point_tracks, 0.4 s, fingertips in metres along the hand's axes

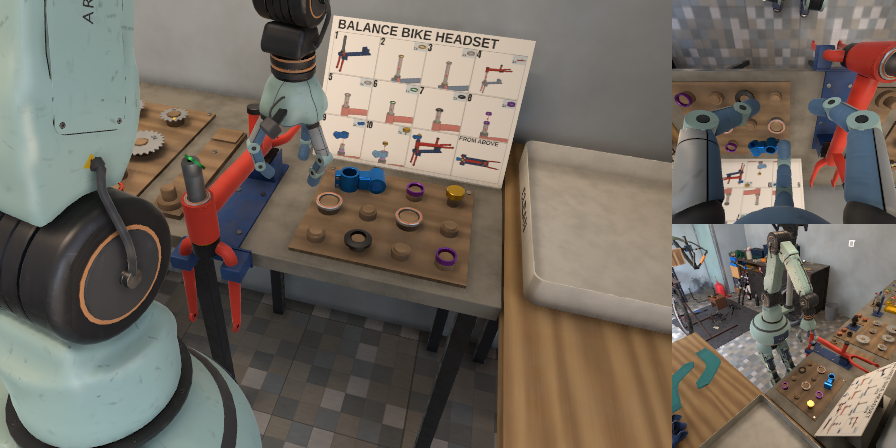R -62 -89 737, -4 75 66, -70 -49 51, 63, tips 0 -39 146, 34 20 146, -34 20 146. Base. Camera 598, 4 -75 -66
0: (292.9, 92.3, 0.658)
1: (312.8, 177.0, 0.716)
2: (277.1, 153.9, 0.759)
3 thumb: (0.000, -0.039, 0.146)
4 index: (0.034, 0.020, 0.146)
5 middle: (-0.034, 0.020, 0.146)
base: (0.000, 0.000, 0.000)

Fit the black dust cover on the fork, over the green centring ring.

0: (351.9, 138.0, 0.717)
1: (366.6, 212.6, 0.775)
2: (330.7, 189.6, 0.818)
5 middle: (-0.033, 0.020, 0.146)
